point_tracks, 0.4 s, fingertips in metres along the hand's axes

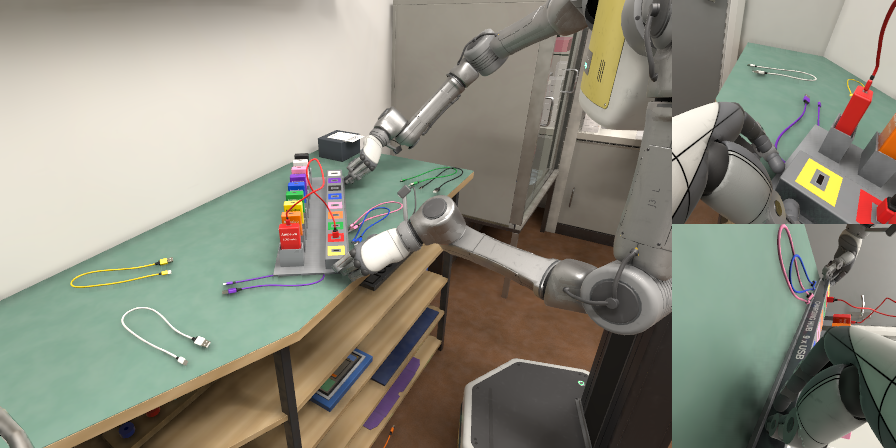R 39 -140 1351, -73 60 32, 1 48 -88, 0, tips 17 39 134, 17 62 136, 7 47 80, -11 44 71. L 20 84 954, -52 33 79, 69 -38 62, 16, tips 16 -28 122, 17 -74 124, 7 -47 81, -11 -43 72. Base. Camera 1373, -4 -88 -48
0: (376.6, 153.1, 1.313)
1: (347.2, 177.0, 1.360)
2: (347.4, 179.4, 1.342)
3 thumb: (0.017, 0.039, 0.134)
4 index: (0.017, 0.062, 0.136)
5 middle: (0.007, 0.047, 0.080)
6 ring: (-0.011, 0.044, 0.071)
10: (376.5, 245.4, 0.860)
11: (349.5, 257.5, 0.965)
12: (338.3, 264.6, 0.943)
13 thumb: (0.016, -0.028, 0.122)
14 index: (0.017, -0.074, 0.124)
15 middle: (0.007, -0.047, 0.081)
16 ring: (-0.011, -0.043, 0.072)
base: (0.000, 0.000, 0.000)

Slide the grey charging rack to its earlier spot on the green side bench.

0: (375.5, 153.3, 1.314)
1: (346.1, 177.1, 1.361)
2: (346.4, 179.6, 1.343)
3 thumb: (0.016, 0.039, 0.135)
4 index: (0.017, 0.062, 0.135)
6 ring: (-0.011, 0.043, 0.071)
10: (374.6, 244.7, 0.862)
11: (347.9, 256.9, 0.968)
12: (336.6, 264.0, 0.945)
13 thumb: (0.016, -0.027, 0.122)
14 index: (0.018, -0.074, 0.124)
16 ring: (-0.011, -0.043, 0.071)
